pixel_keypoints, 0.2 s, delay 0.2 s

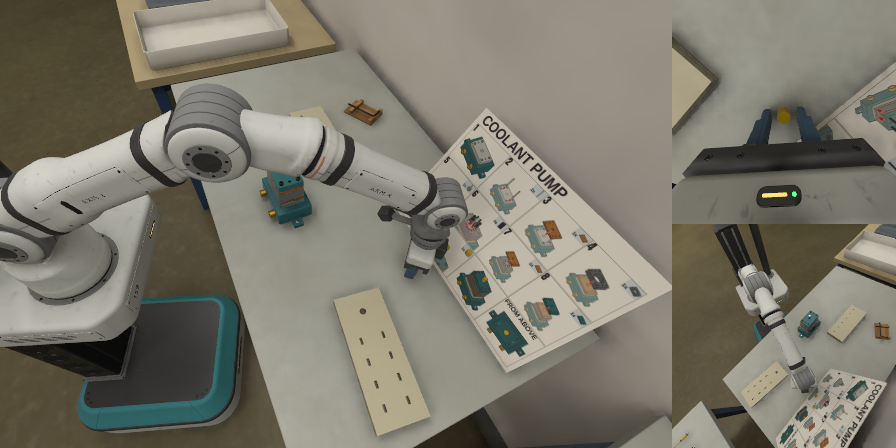R 168 90 770, -5 56 83, 32 -78 54, 36. Base. Camera 693, 5 -56 -83

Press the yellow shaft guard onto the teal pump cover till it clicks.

R589517502574566514575554489 B500500500
